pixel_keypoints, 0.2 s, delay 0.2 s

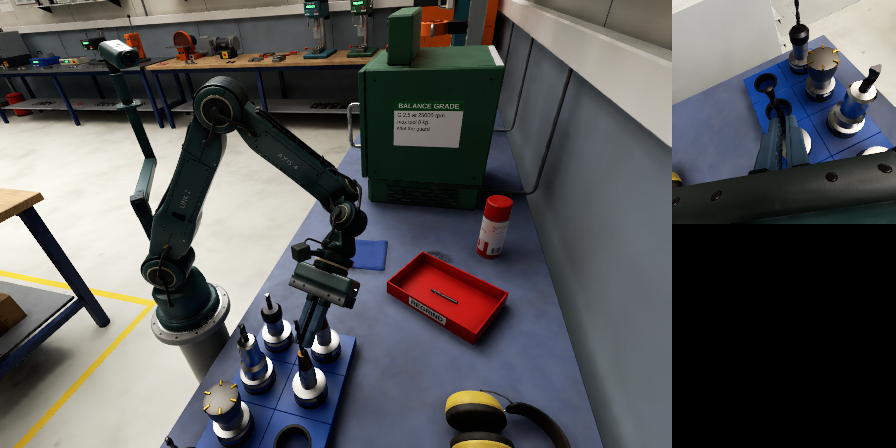R -53 195 580, -35 92 -16, -85 -24 46, 6. Camera 662, -7 -82 -57

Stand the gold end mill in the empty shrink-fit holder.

R493564499480672490458655508
